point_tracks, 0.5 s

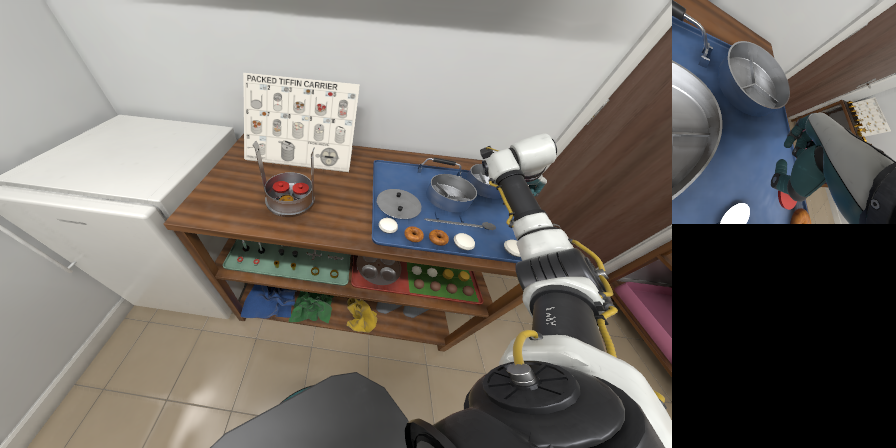R 549 -68 707, 9 78 62, 75 -46 48, 10, tips 18 29 106, 17 65 108, 6 44 74, -10 40 66, -21 39 60. Base. Head -25 40. Camera 507, 5 -68 -73
0: (525.5, 165.6, 0.633)
1: (507.1, 203.3, 0.700)
2: (510.7, 199.4, 0.714)
3: (0.018, 0.029, 0.106)
4: (0.017, 0.065, 0.108)
5: (0.006, 0.044, 0.074)
6: (-0.010, 0.040, 0.066)
7: (-0.021, 0.039, 0.060)
base: (0.000, 0.000, 0.000)
head: (-0.439, 0.699)

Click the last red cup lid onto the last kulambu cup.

0: (525.3, 165.3, 0.633)
1: (506.9, 203.1, 0.699)
2: (510.5, 199.1, 0.714)
base: (0.013, 0.032, -0.112)
